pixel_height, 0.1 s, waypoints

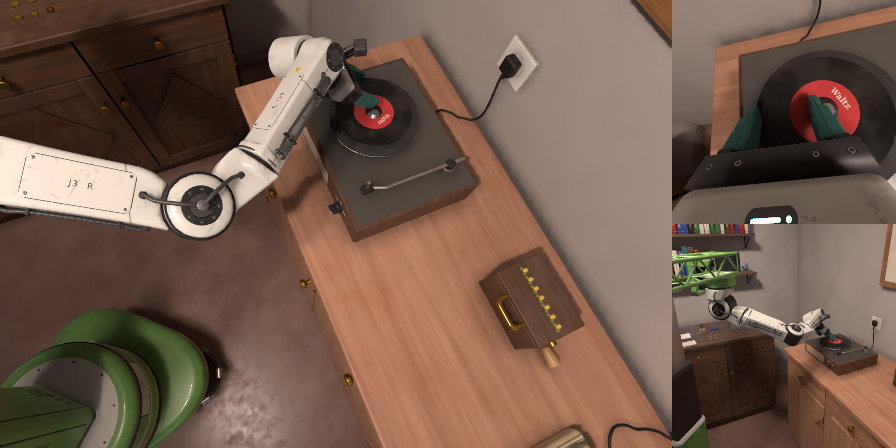R 118 725 594, 68 67 29, 39 0 -92, 67. Camera 846, 7 94 34, 100 -7 0

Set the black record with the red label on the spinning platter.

R364087122501500500510
